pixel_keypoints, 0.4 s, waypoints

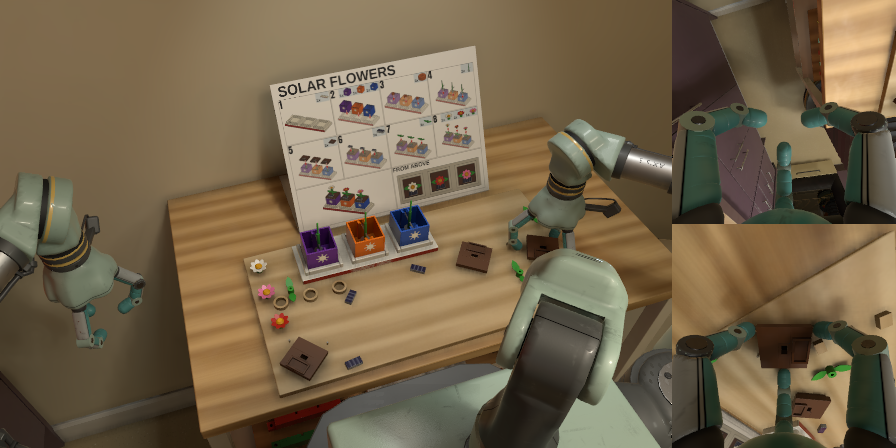R 394 44 1074, 3 69 72, -66 56 -51, 74, tips 0 -45 146, 39 22 146, -39 22 146. L -343 144 844, 3 69 73, 82 -43 37, 42, tips 0 29 133, 25 -14 133, -25 -14 133. Base. Camera 847, -3 -69 -73

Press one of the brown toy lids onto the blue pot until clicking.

R721467500715516498695553505t500507493i495498496m507496492 L242567500293626501250658499t500500501i501500500m499500500 B500500500
